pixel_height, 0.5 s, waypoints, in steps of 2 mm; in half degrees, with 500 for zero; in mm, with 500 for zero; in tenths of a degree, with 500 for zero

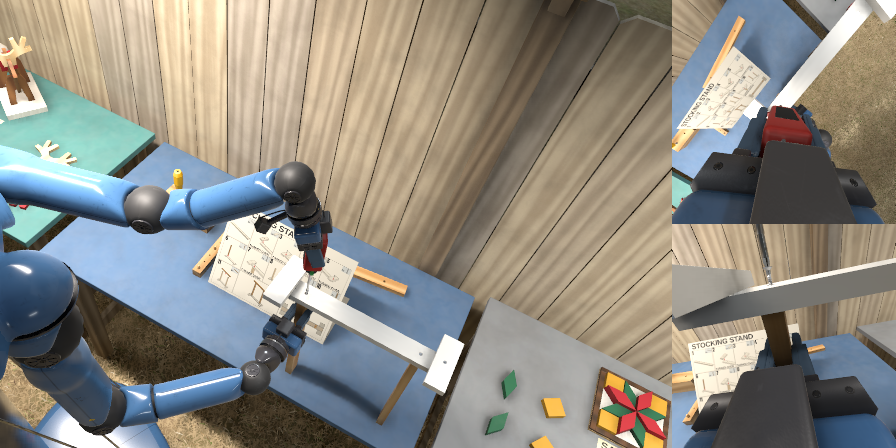R 102 1200 703, 49 0 87, 87 0 -49, 23. L 103 950 691, 30 95 2, 4 1 -100, 46. Base. Camera 1544, 12 77 63, 99 -15 0

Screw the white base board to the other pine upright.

R304305172500500500477 L315253292500500500490 B500500500
